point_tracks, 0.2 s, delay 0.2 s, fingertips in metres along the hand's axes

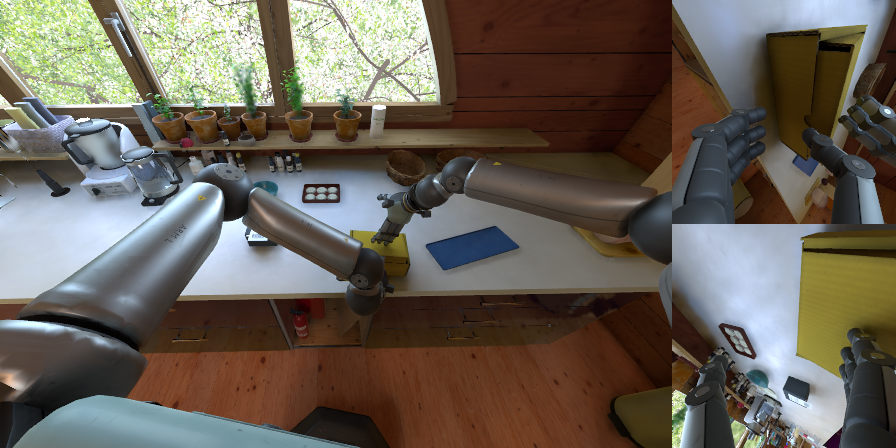R 146 -18 750, -35 26 90, -6 95 -29, 126, tips 0 -76 145, 23 78 145, 0 74 147, -23 74 146. L 129 154 693, 30 3 95, 20 -98 -4, 41, tips 0 30 145, 23 -29 147, 0 -29 147, -23 -29 147. Base. Head 9 45. Camera 666, 0 -71 -71
0: (402.3, 205.6, 0.642)
1: (379.8, 197.0, 0.772)
2: (379.9, 239.4, 0.729)
3 thumb: (0.000, -0.076, 0.145)
4 index: (0.023, 0.078, 0.145)
5 middle: (0.000, 0.074, 0.147)
6 ring: (-0.023, 0.074, 0.146)
10: (371.6, 282.9, 0.579)
11: (379.7, 264.2, 0.692)
12: (375.5, 284.0, 0.694)
13 thumb: (0.000, 0.030, 0.145)
14 index: (0.023, -0.029, 0.147)
15 middle: (0.000, -0.029, 0.147)
16 ring: (-0.023, -0.029, 0.147)
base: (0.000, 0.000, 0.000)
head: (0.158, 0.782)

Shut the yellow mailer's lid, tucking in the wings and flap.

0: (402.5, 209.9, 0.645)
1: (380.6, 200.2, 0.775)
2: (379.9, 242.7, 0.733)
4 index: (0.023, 0.075, 0.146)
6 ring: (-0.023, 0.074, 0.147)
10: (361.5, 281.9, 0.578)
11: (373.1, 264.6, 0.689)
12: (369.0, 280.8, 0.693)
13 thumb: (0.000, 0.025, 0.145)
14 index: (0.023, -0.023, 0.147)
15 middle: (0.000, -0.024, 0.147)
16 ring: (-0.023, -0.024, 0.147)
